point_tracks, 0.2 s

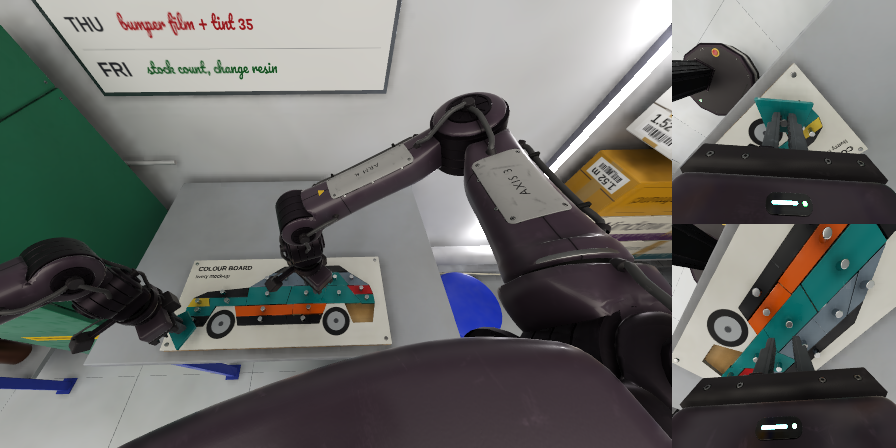R -64 163 610, 0 61 80, -73 -54 41, 24. L -375 240 539, -1 61 79, -67 -59 45, 11. Base. Camera 647, 0 -61 -79
0: (307.1, 263.0, 0.515)
1: (317.0, 289.2, 0.602)
2: (305.7, 278.5, 0.619)
10: (143.3, 308.2, 0.444)
11: (174.4, 319.3, 0.546)
12: (179.0, 329.4, 0.532)
base: (0.000, 0.000, 0.000)

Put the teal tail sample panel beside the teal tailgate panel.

0: (333.5, 261.8, 0.517)
1: (339.4, 288.7, 0.602)
2: (328.7, 277.0, 0.622)
10: (180.8, 304.1, 0.449)
11: (207.4, 316.8, 0.549)
12: (208.0, 324.9, 0.538)
